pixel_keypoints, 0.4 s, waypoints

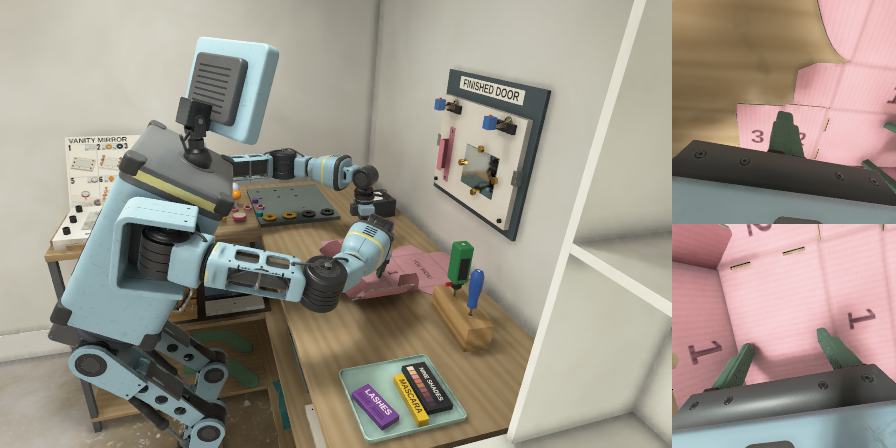R 86 158 1342, -14 69 71, 95 -9 29, 89. L 91 38 1518, -3 92 38, 18 38 -91, 0. Base. Camera 1549, 4 -90 -43

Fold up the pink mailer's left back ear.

R534542505508582504543576506 L534481518533529520530526520 B500500500
